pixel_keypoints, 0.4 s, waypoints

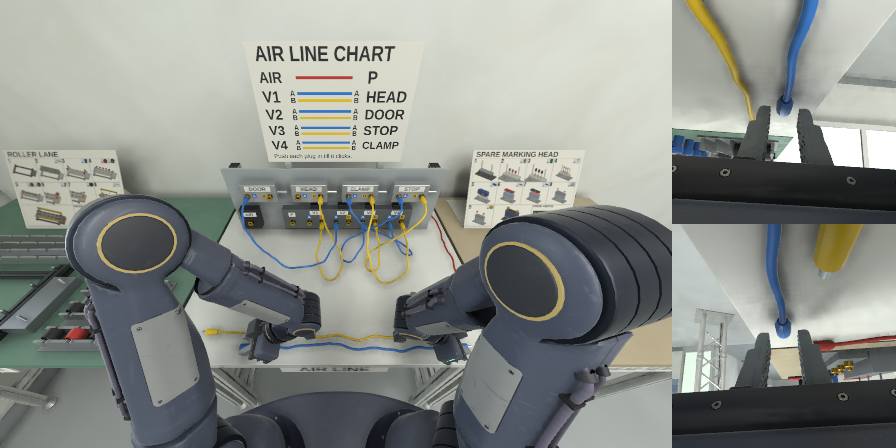R 313 298 559, 72 50 49, -3 -67 74, 25. L -224 300 560, -71 53 46, 2 67 -74, 25. Base. Camera 626, 0 -74 -67

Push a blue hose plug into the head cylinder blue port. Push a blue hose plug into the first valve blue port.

R597662519627694514619667513 L441660517409694513414665512 B500500500
